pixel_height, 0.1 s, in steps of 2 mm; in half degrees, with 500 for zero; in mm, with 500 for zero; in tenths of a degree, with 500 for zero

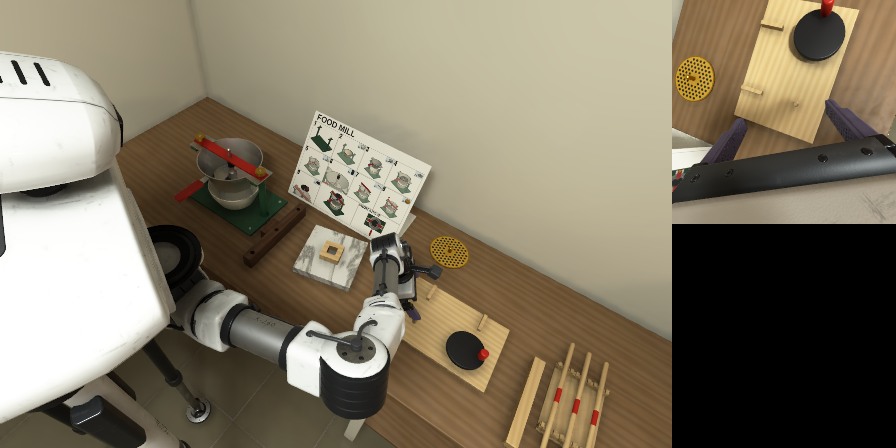R 278 873 501, 49 87 1, -8 6 -100, 110. Base. Camera 1786, 6 77 64, 100 -8 0

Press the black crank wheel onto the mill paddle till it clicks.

R432309452498493496500 B500500500
